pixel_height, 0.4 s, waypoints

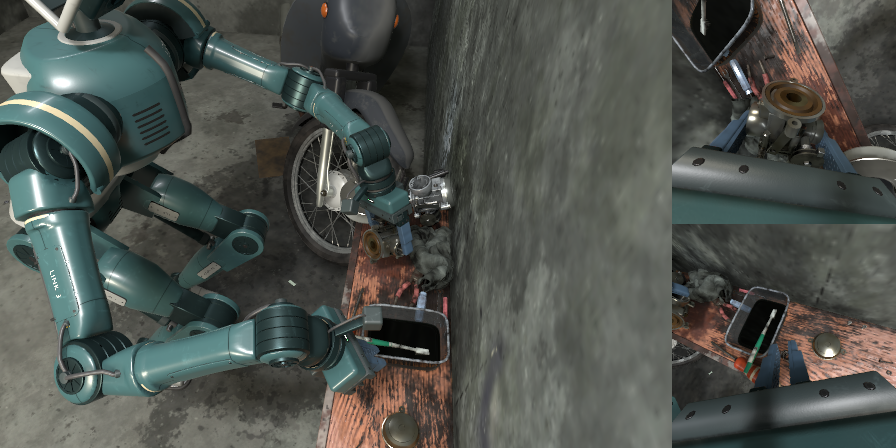R 62 639 344, 59 76 27, 40 1 -91, 13. L 117 672 623, 26 95 -19, -55 31 78, 83. Camera 757, 1 71 70, 100 -1 0

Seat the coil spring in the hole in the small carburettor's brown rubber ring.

R351288232508527501496 L366242120467484541490
